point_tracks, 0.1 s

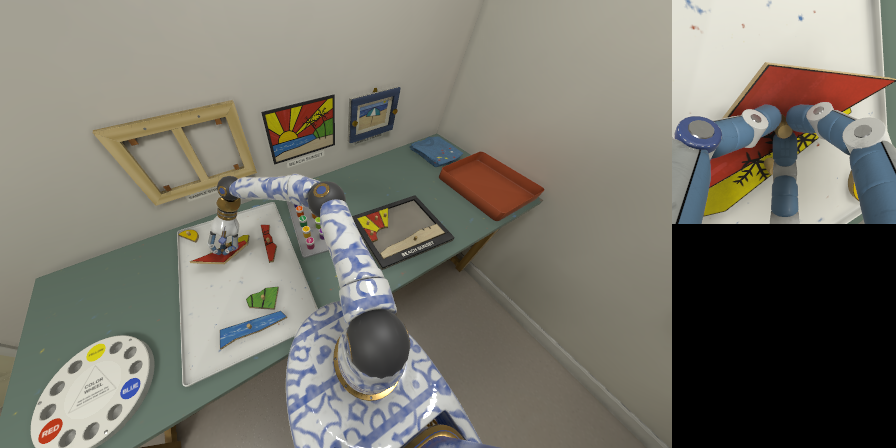R -406 94 836, -33 81 48, -91 -40 5, 8, tips 0 -11 146, 9 5 146, -11 8 146. Base. Head -29 51. Camera 800, 0 -63 -78
0: (225.0, 222.0, 0.779)
1: (224.9, 250.9, 0.835)
2: (218.0, 247.8, 0.837)
3: (0.000, -0.011, 0.146)
4: (0.009, 0.005, 0.146)
5: (-0.011, 0.008, 0.146)
base: (0.000, 0.000, 0.000)
head: (-0.506, 0.888)

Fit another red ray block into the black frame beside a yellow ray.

0: (226.2, 221.8, 0.779)
1: (224.7, 250.1, 0.836)
2: (219.7, 247.8, 0.837)
3: (0.000, -0.002, 0.142)
4: (0.000, -0.001, 0.140)
5: (-0.002, 0.000, 0.140)
